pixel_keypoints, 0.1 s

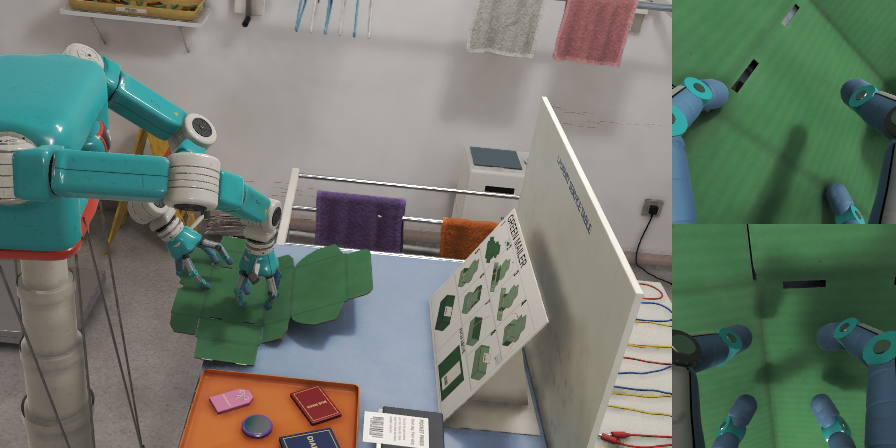R -173 162 1821, -8 87 49, -67 -41 62, 58, tips 0 -36 123, 36 0 123, 0 36 123, -36 0 123. L -291 111 1915, 59 72 37, 80 -49 -34, 94, tips 0 54 123, 53 0 123, 0 -53 123, -53 0 123. Base. Camera 1087, 9 -87 -49

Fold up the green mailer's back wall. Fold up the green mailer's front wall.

R419546507427626508408604505t500500500i500500500m500500499r500500500 L340515500393552500356587500t500500500i500500500m500500500r500500500 B500500500
